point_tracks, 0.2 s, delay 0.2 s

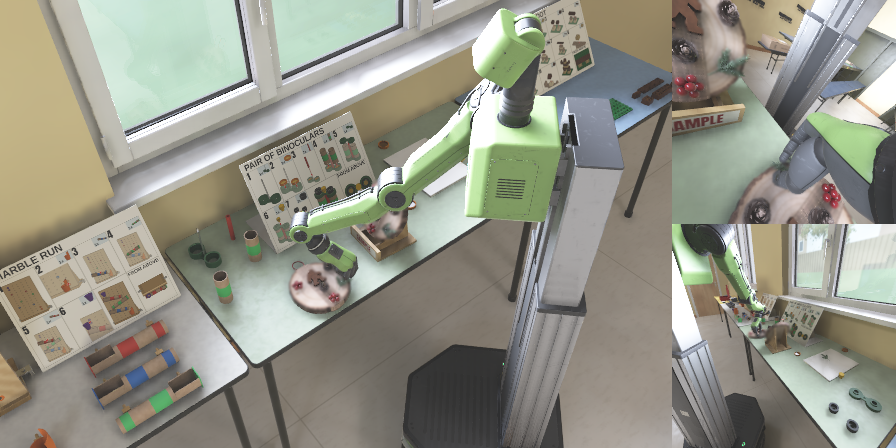R 28 145 1908, 9 62 78, 92 24 -30, 7, tips 15 31 124, 16 62 125, 7 45 63, -10 43 56. Base. Camera 1480, -6 -71 -70
0: (340.9, 248.2, 1.814)
1: (340.2, 271.1, 1.912)
2: (348.7, 273.5, 1.904)
3: (0.015, 0.031, 0.124)
4: (0.016, 0.062, 0.125)
5: (0.007, 0.045, 0.063)
6: (-0.010, 0.043, 0.056)
base: (0.000, 0.000, 0.000)

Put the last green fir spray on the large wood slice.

0: (340.1, 245.0, 1.806)
1: (339.9, 268.0, 1.903)
2: (348.5, 270.5, 1.895)
3: (0.015, 0.031, 0.125)
4: (0.015, 0.063, 0.125)
5: (0.007, 0.045, 0.070)
6: (-0.010, 0.040, 0.064)
